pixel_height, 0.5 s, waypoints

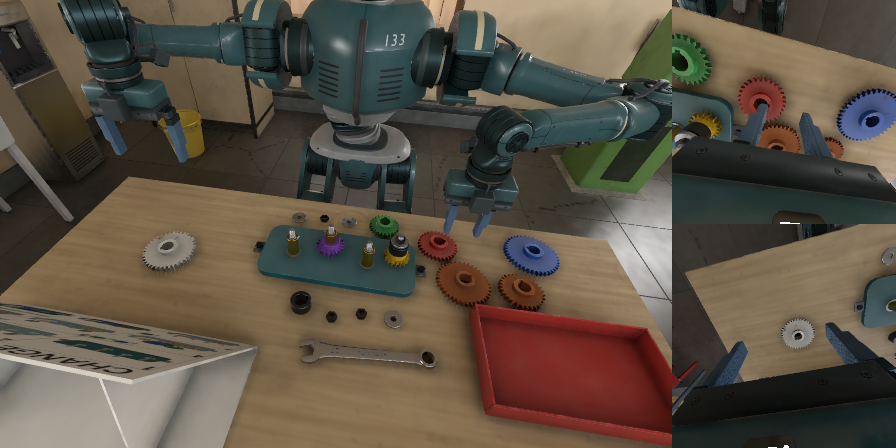R -325 321 514, 0 100 0, 99 1 -15, 110. L 262 444 455, 0 100 1, 99 0 -17, 46. Base. Camera 502, 2 69 72, 100 -3 0

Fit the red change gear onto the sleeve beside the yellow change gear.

R150149182 L442229053500500500500 B500500500
